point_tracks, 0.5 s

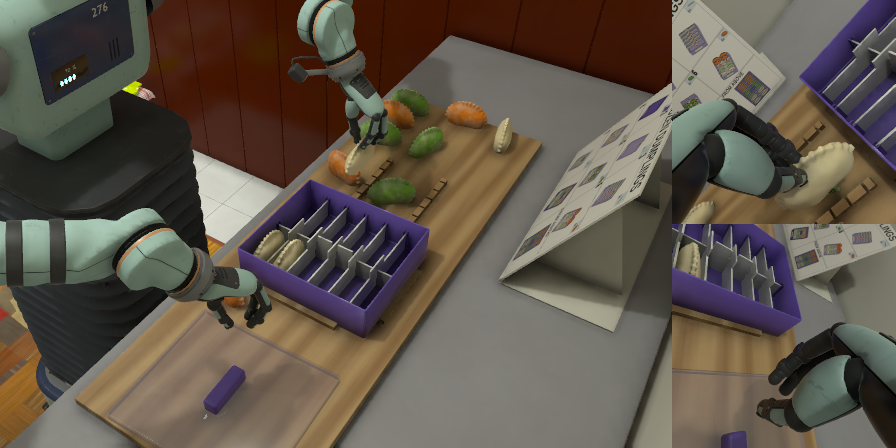R -130 127 909, -1 73 69, 94 -22 25, 15, tips 13 26 105, 18 53 106, 3 53 105. L 44 -143 1151, -9 69 72, -84 -44 32, 2, tips 13 -32 105, 18 -46 106, 4 -47 105. Base. Camera 842, 1 -73 -68
0: (229.5, 255.3, 0.826)
1: (225.4, 320.9, 0.904)
2: (250.7, 314.4, 0.913)
3: (0.013, 0.026, 0.105)
4: (0.018, 0.053, 0.106)
5: (0.003, 0.053, 0.105)
10: (369.7, 79.2, 1.064)
11: (355.4, 136.3, 1.154)
12: (366.3, 141.3, 1.147)
13: (0.013, -0.032, 0.105)
14: (0.018, -0.046, 0.106)
15: (0.004, -0.047, 0.105)
base: (0.000, 0.000, 0.000)

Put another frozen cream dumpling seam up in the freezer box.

0: (229.5, 255.5, 0.826)
1: (225.4, 321.1, 0.904)
2: (250.8, 314.6, 0.913)
3: (0.013, 0.026, 0.104)
5: (0.003, 0.052, 0.105)
10: (316.3, 110.4, 1.027)
11: (303.5, 165.7, 1.118)
12: (313.5, 171.2, 1.112)
13: (0.013, -0.037, 0.103)
14: (0.018, -0.043, 0.104)
15: (0.003, -0.046, 0.105)
